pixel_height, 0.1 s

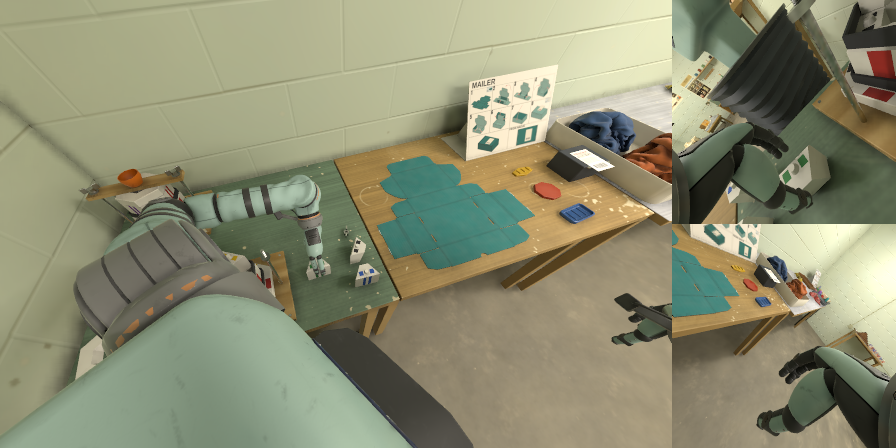R 501 453 90, 0 100 0, 88 0 47, 50, tips 13 8 105, 18 71 105, 4 71 106. L -84 570 304, 0 100 0, -30 0 95, 55, tips 13 -6 105, 18 -73 105, 3 -73 105. Base. Head 42 50. Camera 643, -4 80 61, 100 5 0

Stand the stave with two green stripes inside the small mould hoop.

R629329191500500500501t500500500i500500500m500500500 L315260070500500500499t500499500i500501500m500501500 B500500500
